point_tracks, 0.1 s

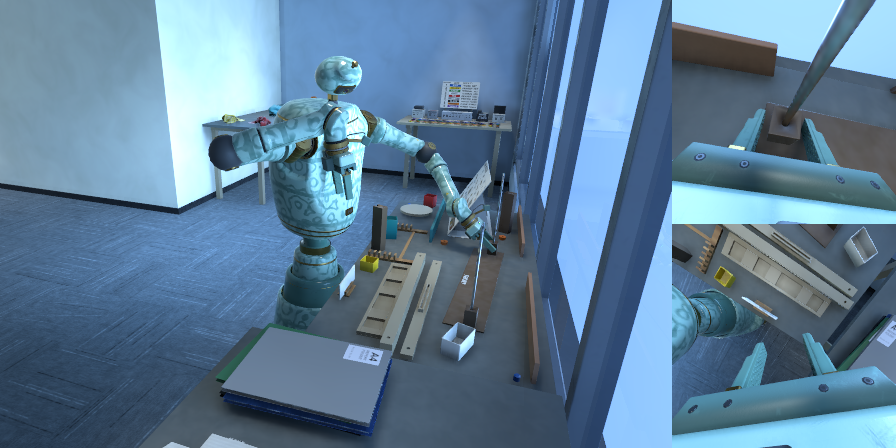R 22 -90 1285, 16 89 42, 44 32 -84, 51. L 626 88 1810, 68 74 -5, -41 31 -86, 51. Base. Camera 744, 2 -94 -35
0: (336.4, 150.5, 1.234)
1: (337.3, 188.0, 1.315)
2: (348.8, 194.7, 1.255)
10: (471.2, 222.9, 1.817)
11: (491.0, 248.3, 1.779)
12: (493.1, 241.9, 1.841)
base: (0.000, 0.000, 0.000)

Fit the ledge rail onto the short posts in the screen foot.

0: (336.4, 150.5, 1.234)
1: (337.3, 188.0, 1.315)
2: (348.9, 194.7, 1.255)
10: (470.4, 221.9, 1.817)
11: (490.2, 247.2, 1.780)
12: (492.3, 240.9, 1.841)
